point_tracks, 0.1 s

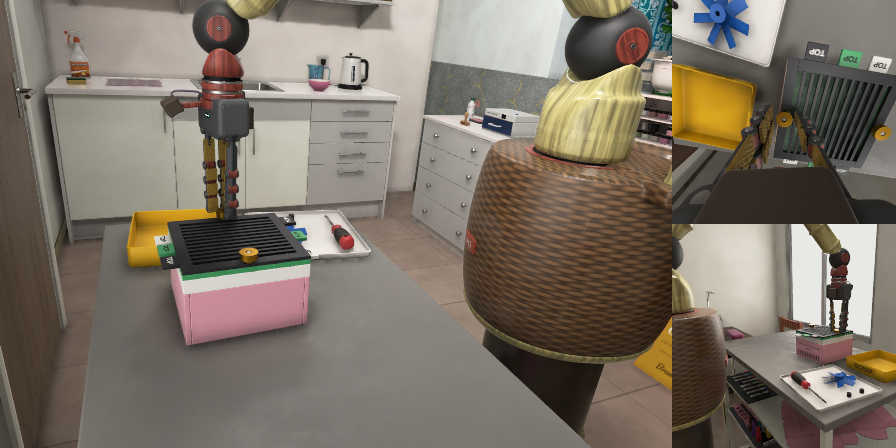R -190 -35 811, -7 92 37, 58 34 -74, 34. Camera 434, 7 -92 -37
0: (222.4, 132.4, 0.766)
1: (217.5, 197.7, 0.831)
2: (230.3, 207.5, 0.791)

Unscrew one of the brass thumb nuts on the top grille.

0: (222.0, 132.4, 0.765)
1: (221.9, 198.4, 0.829)
2: (224.9, 206.9, 0.791)
